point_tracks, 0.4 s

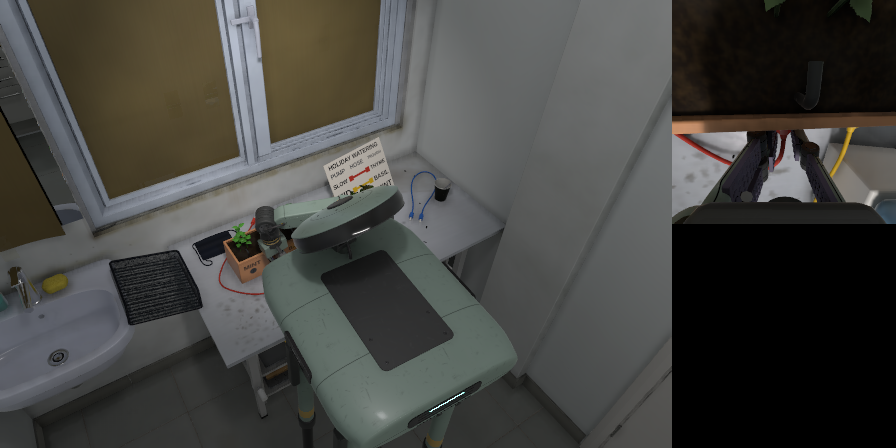R -204 143 1787, 9 63 77, 82 -48 31, 16. Base. Camera 1404, 0 -72 -70
0: (272.0, 242.7, 1.695)
1: (273.8, 265.3, 1.782)
2: (282.4, 260.2, 1.793)
base: (0.000, 0.000, 0.000)

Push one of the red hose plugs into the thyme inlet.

0: (270.7, 241.1, 1.701)
1: (274.3, 262.4, 1.792)
2: (279.1, 259.6, 1.798)
